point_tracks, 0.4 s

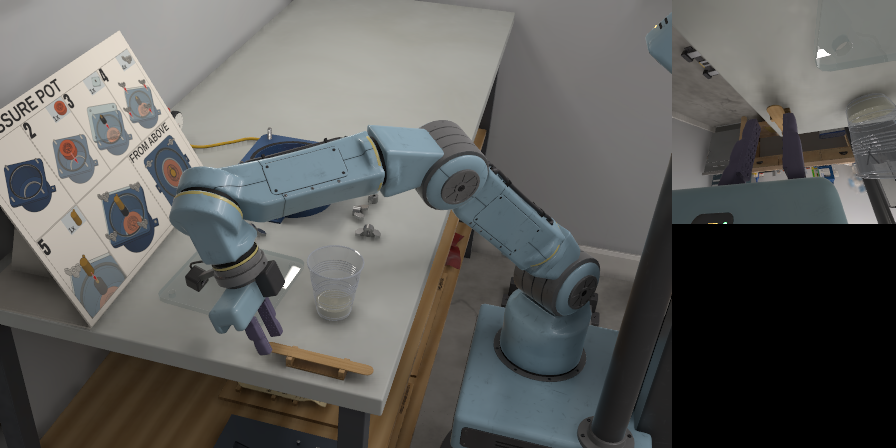R -84 139 1051, 37 84 40, 31 -51 80, 27. Camera 732, 3 -84 -55
0: (233.0, 253.3, 1.004)
1: (264.3, 339.9, 1.032)
2: (277.6, 317.7, 1.070)

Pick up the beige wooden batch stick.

0: (238.9, 266.8, 1.013)
1: (269.4, 352.5, 1.041)
2: (282.7, 330.0, 1.079)
